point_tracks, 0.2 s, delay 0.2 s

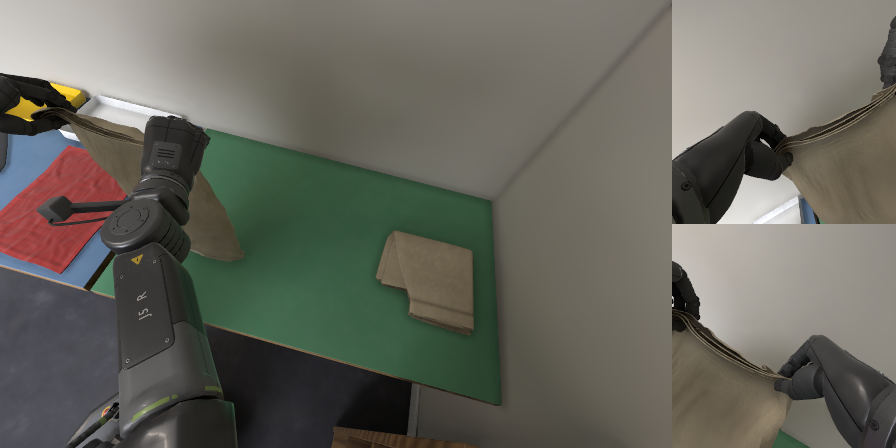R -267 -133 516, -26 -24 93, 15 -97 -21, 0, tips 13 37 126, 17 52 126, 5 51 126, -13 47 122, -27 49 109. L -460 -184 524, 26 -13 96, -32 92 21, 1, tips 16 -42 122, 21 -58 126, 3 -57 125, -13 -51 121, -28 -53 109. Base. Camera 885, 11 -53 -84
0: (154.1, 143.1, 0.404)
1: (174.5, 148.9, 0.518)
2: (175.0, 136.6, 0.514)
3: (0.013, 0.037, 0.126)
4: (0.017, 0.052, 0.126)
5: (0.005, 0.051, 0.126)
6: (-0.013, 0.047, 0.122)
7: (-0.027, 0.049, 0.109)
10: (-37.2, 95.3, 0.409)
11: (62.1, 120.2, 0.526)
12: (63.7, 107.7, 0.521)
13: (0.016, -0.042, 0.122)
14: (0.021, -0.058, 0.126)
15: (0.003, -0.057, 0.125)
16: (-0.013, -0.051, 0.121)
17: (-0.028, -0.053, 0.109)
base: (0.000, 0.000, 0.000)

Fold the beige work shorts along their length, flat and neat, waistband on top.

0: (154.1, 143.0, 0.403)
1: (174.6, 148.9, 0.517)
2: (175.0, 136.6, 0.513)
3: (0.017, 0.066, 0.114)
4: (0.019, 0.036, 0.120)
5: (0.004, 0.043, 0.123)
10: (-37.8, 95.1, 0.409)
11: (61.7, 119.7, 0.525)
12: (63.2, 107.9, 0.521)
13: (0.018, -0.058, 0.115)
14: (0.021, -0.046, 0.121)
15: (0.004, -0.051, 0.122)
